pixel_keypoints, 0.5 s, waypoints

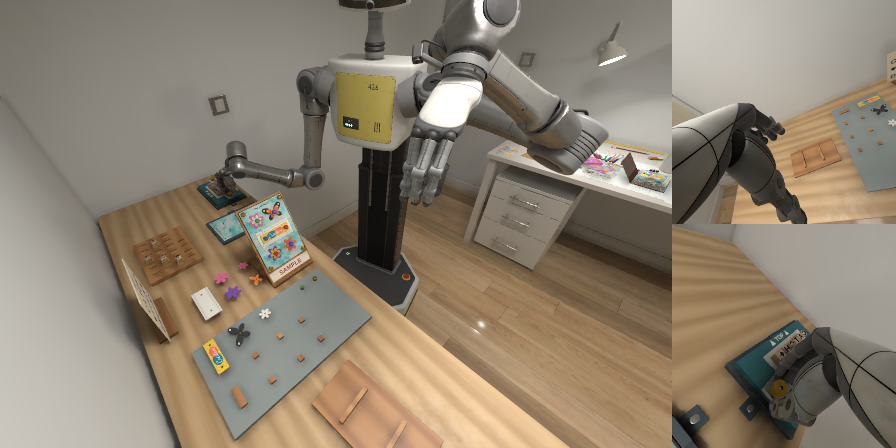R -482 -144 1266, 4 77 63, -85 -31 43, 31, tips 15 27 134, 25 75 136, 7 74 135, -11 44 71. L 146 -79 468, 4 78 63, 53 -55 64, 104, tips 9 10 133, 25 -112 135, 7 -113 135, -11 -113 131. Base. Camera 712, -4 -78 -63

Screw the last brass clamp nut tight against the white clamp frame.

R385415501396453503390450498t501507500i500494500m500492500r500500500 L598316499597406499571455499 B500500500
